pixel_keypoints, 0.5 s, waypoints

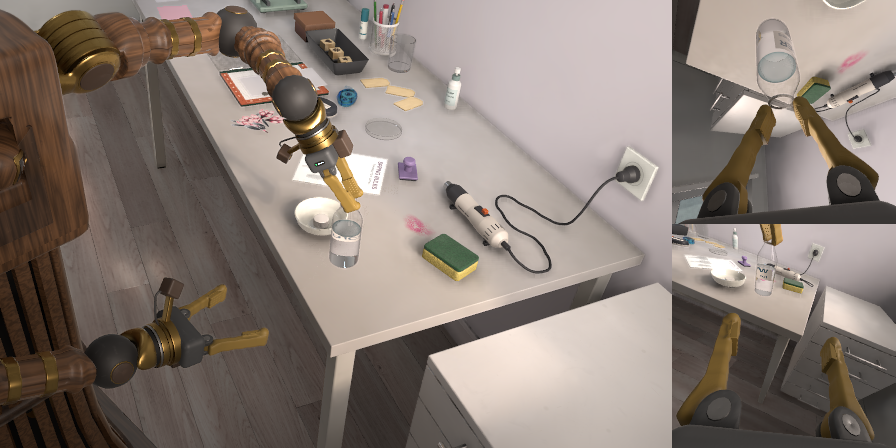R -151 142 1036, 74 -21 64, 64 51 -57, 100. L 27 -47 1178, 45 75 48, 16 -60 79, 24. Camera 865, 8 -78 -62

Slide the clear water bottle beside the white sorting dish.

R334671500382601500425669500 L520341568546403573550421579
